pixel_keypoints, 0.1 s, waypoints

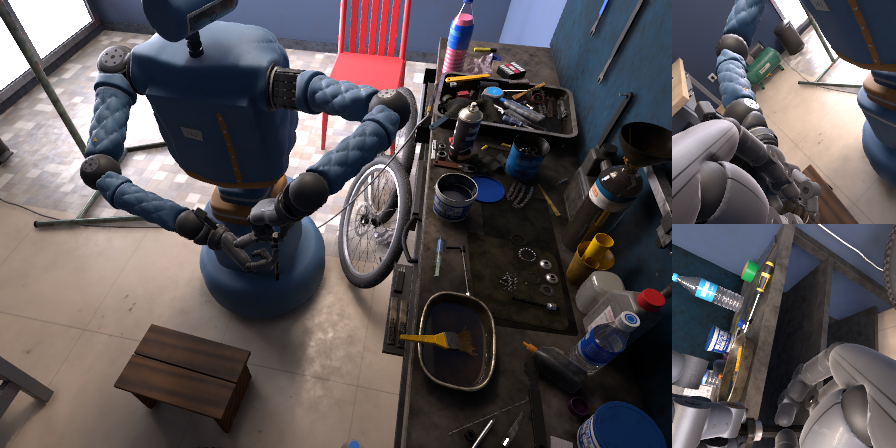R -134 59 984, 97 -20 13, 22 95 -23, 0, tips 17 37 107, 24 52 109, 6 45 63, -14 43 56. L -137 23 943, 1 64 77, 92 30 -26, 7, tips 16 -34 123, 25 -60 125, 6 -56 123, -13 -40 60. Camera 876, 0 -65 -76

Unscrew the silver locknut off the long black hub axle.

R392551500442530499443542499t506515495i499481482m500499500r500499500 L432458501442513504434513496t502495499i500505499m500498500r500500498
